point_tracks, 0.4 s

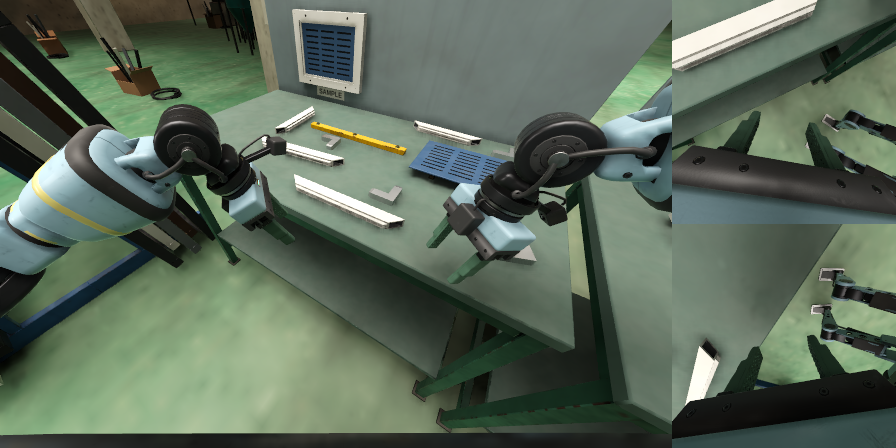R 190 61 391, -25 69 67, 20 72 -67, 64. L -103 1 444, 40 52 76, 31 70 -65, 64. Base. Head 0 47. Camera 402, 0 -68 -73
0: (494.3, 206.7, 0.310)
1: (432.2, 239.4, 0.419)
2: (457.5, 279.0, 0.363)
10: (239.2, 184.0, 0.353)
11: (286.6, 239.2, 0.417)
12: (279.6, 209.5, 0.471)
base: (0.000, 0.000, 0.000)
head: (-0.001, 0.820)

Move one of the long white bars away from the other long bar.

0: (494.0, 206.5, 0.311)
1: (432.1, 239.3, 0.419)
2: (457.4, 278.8, 0.364)
10: (239.4, 183.9, 0.354)
11: (286.7, 239.0, 0.418)
12: (279.8, 209.4, 0.472)
base: (0.028, 0.053, -0.068)
